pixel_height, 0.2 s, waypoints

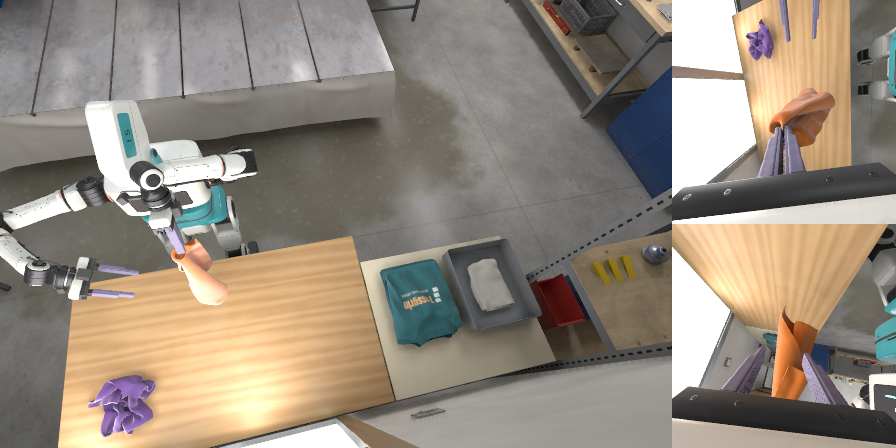R -634 1226 358, 87 49 3, -9 8 99, 69. L -410 1010 406, 8 93 -36, -22 37 90, 4. Base. Camera 1592, 4 90 44, 100 -5 0

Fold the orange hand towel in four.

L180247582500500500499 B500500500
